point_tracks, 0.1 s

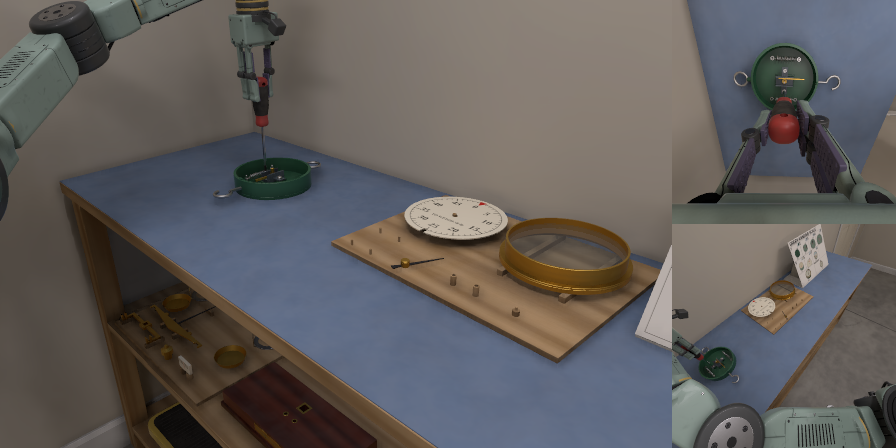R -157 -276 1162, 3 90 43, -71 32 -63, 31. Base. Camera 444, -3 -90 -42
0: (253.2, 27.1, 1.111)
1: (268.3, 86.5, 1.178)
2: (248.5, 90.8, 1.146)
base: (0.000, 0.000, 0.000)

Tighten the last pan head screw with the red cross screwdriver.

0: (253.1, 28.2, 1.111)
1: (268.5, 88.8, 1.166)
2: (248.2, 90.6, 1.157)
